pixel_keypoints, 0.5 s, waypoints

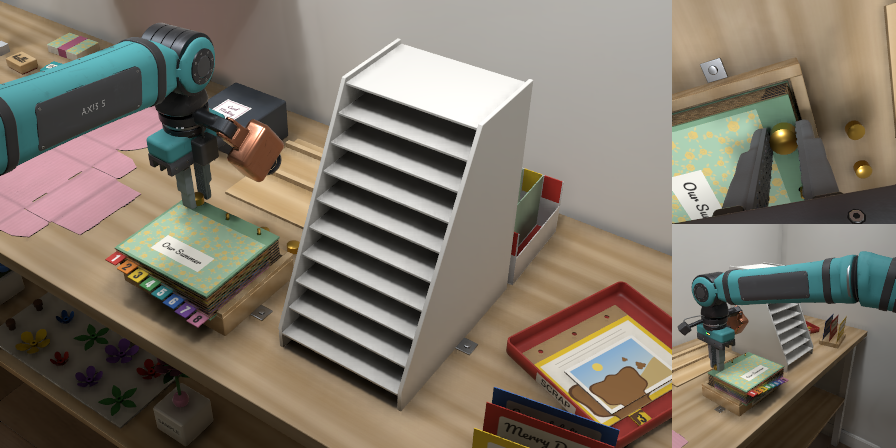R -206 -43 1325, 2 78 62, 64 -49 59, 20. Base. Camera 884, -2 -78 -62

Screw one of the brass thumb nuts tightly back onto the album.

R350352501355454511366457490 B500500500
